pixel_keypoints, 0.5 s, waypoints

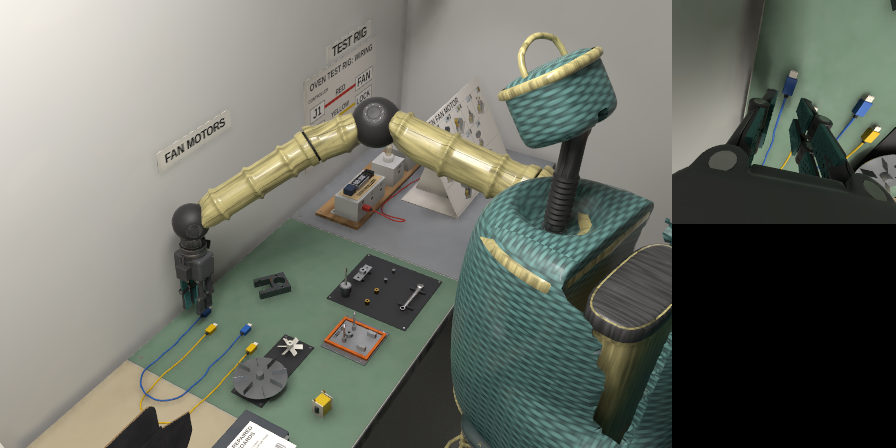R -342 190 1793, -4 84 54, 86 30 -40, 28. Base. Camera 1276, 1 -81 -59

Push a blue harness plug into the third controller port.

R360562508355615509372626507 B500500500
